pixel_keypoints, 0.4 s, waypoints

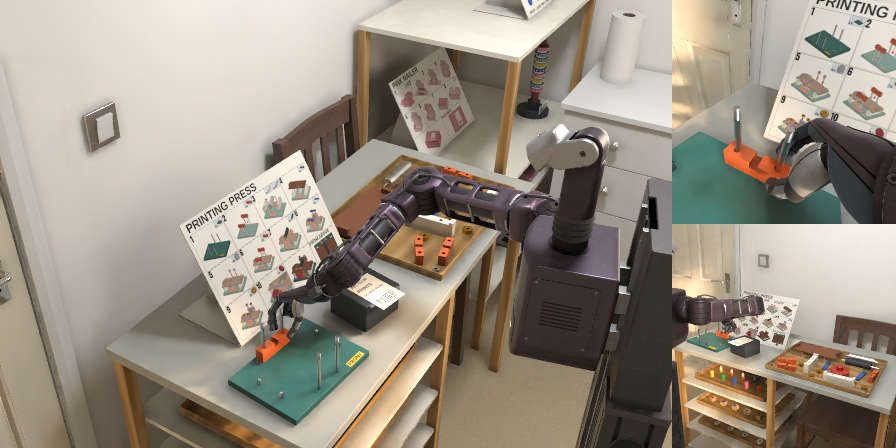R -116 228 1654, -28 94 18, -80 -34 49, 30, tips 13 18 104, 20 61 106, 5 61 105, -9 34 54, -19 33 48. Base. Camera 1153, 0 -84 -55

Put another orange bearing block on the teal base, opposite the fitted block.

R482527511479610510458597510t500500500i500501500m500500500r500500501l501500501
